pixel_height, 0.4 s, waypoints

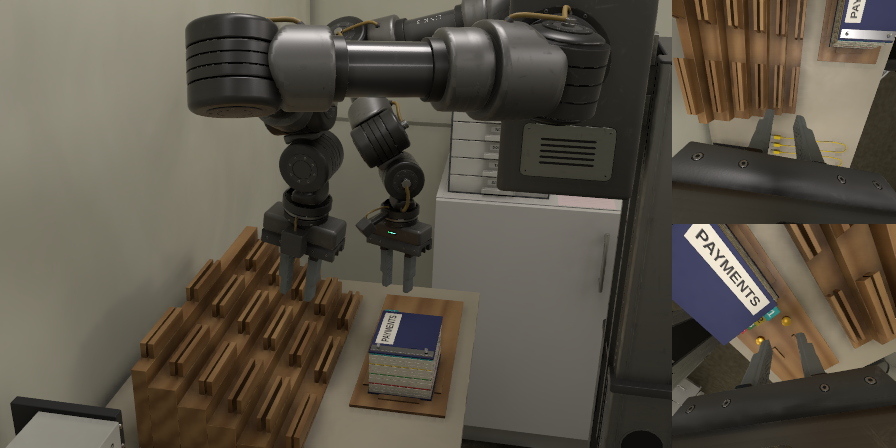R 113 703 1423, 0 100 0, -81 0 58, 34. L -56 571 1136, -11 99 11, 92 14 -36, 28. Base. Camera 830, 0 38 92, 100 0 0

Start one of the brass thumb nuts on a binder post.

R395314048501455499500 L297287259 B500500500
